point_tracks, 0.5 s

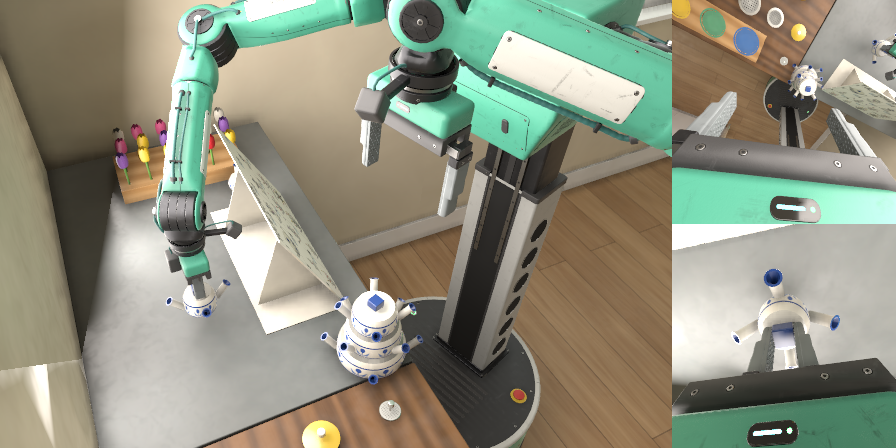R -284 130 1237, -2 73 68, 43 62 -65, 23. L 83 -53 702, -3 73 69, -68 -52 52, 110. Base. Camera 1862, 2 -73 -69
0: (187.6, 245.0, 1.155)
1: (193.4, 279.1, 1.251)
2: (199.3, 293.7, 1.223)
10: (419.3, 86.5, 0.620)
11: (367.1, 151.8, 0.736)
12: (449.9, 205.6, 0.668)
base: (0.000, 0.000, 0.000)

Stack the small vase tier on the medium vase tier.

0: (213.1, 240.7, 1.056)
1: (219.0, 282.4, 1.145)
2: (223.2, 289.5, 1.132)
10: (419.9, 87.3, 0.619)
11: (367.4, 152.5, 0.735)
12: (450.4, 206.4, 0.668)
